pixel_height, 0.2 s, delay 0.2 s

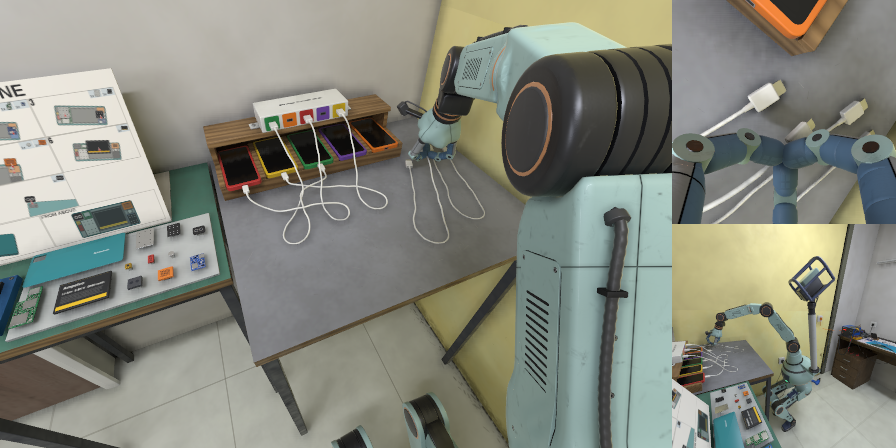R 226 424 636, 0 92 38, 86 -19 47, 0, tips 0 -8 132, 5 4 131, -7 6 132. Base. Head -22 47. Camera 466, 0 73 68, 100 0 0

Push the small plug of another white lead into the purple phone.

R397151073512477505500t500507496i493495494m508494494 B500500500
